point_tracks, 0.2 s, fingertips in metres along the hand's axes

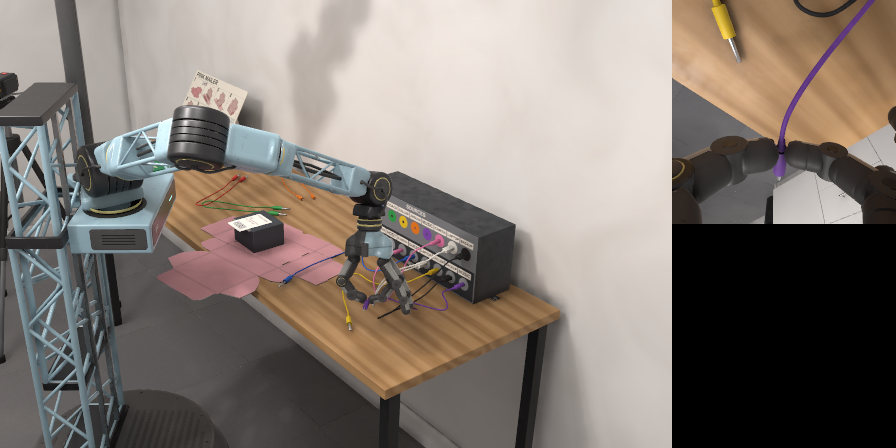R 79 188 1966, -1 99 14, 98 4 -21, 4, tips 0 -17 158, 30 96 176, 0 11 161, -30 95 176. Base. Camera 1112, 0 -91 -42
0: (368.1, 251.7, 1.949)
1: (362.6, 300.2, 1.968)
2: (372.3, 300.8, 1.963)
3 thumb: (0.000, -0.017, 0.158)
4 index: (0.030, 0.096, 0.176)
5 middle: (0.000, 0.011, 0.161)
6 ring: (-0.030, 0.095, 0.176)
base: (0.000, 0.000, 0.000)

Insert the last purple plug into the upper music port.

0: (364.3, 246.6, 1.949)
1: (361.8, 295.3, 1.967)
2: (370.0, 295.1, 1.966)
3 thumb: (0.000, -0.005, 0.151)
5 middle: (0.000, -0.007, 0.150)
